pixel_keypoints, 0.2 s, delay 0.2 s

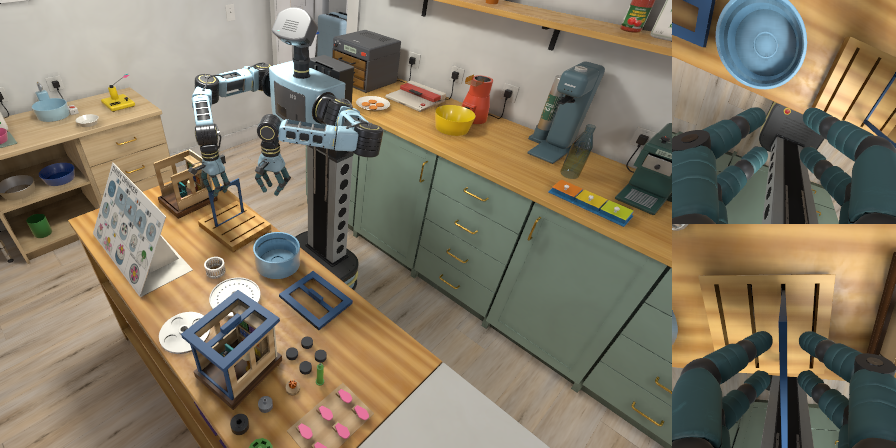R -443 -129 1574, -1 79 61, -74 -42 52, 20, tips 19 -16 132, 19 20 131, -19 20 131, -19 -20 131. L -213 -124 1435, -4 77 63, -93 -27 26, 28, tips 19 22 131, 19 -22 131, -19 -22 131, -19 22 131. Base. Camera 1100, 4 -77 -63

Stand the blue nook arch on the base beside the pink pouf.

R376405500382449503379445497t500508499i500488499m500487499r500512499 L435398500429441501444448499t500500500i500500500m500500500r500501500 B500500500
